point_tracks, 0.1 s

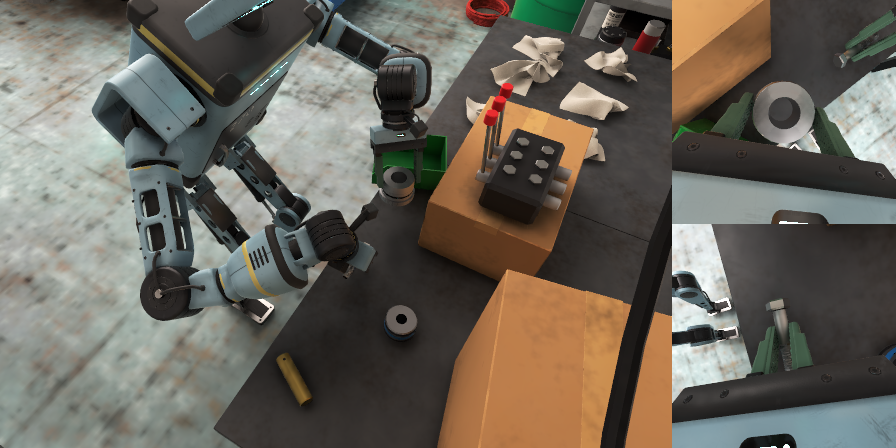R 47 74 983, 28 26 93, 84 40 -36, 15. L 139 -99 1007, 8 89 46, -98 14 -11, 73. Camera 870, 0 -61 -80
0: (342.2, 245.4, 0.872)
1: (349.9, 253.6, 0.989)
2: (363.8, 260.6, 0.977)
10: (396.8, 124.9, 0.952)
11: (377.2, 181.0, 1.002)
12: (418.0, 175.5, 1.012)

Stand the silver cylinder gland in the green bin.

0: (341.8, 251.3, 0.893)
1: (352.4, 260.0, 1.008)
2: (360.1, 263.9, 1.000)
10: (403.9, 108.9, 0.974)
11: (389.2, 165.2, 1.023)
12: (423.7, 157.8, 1.037)
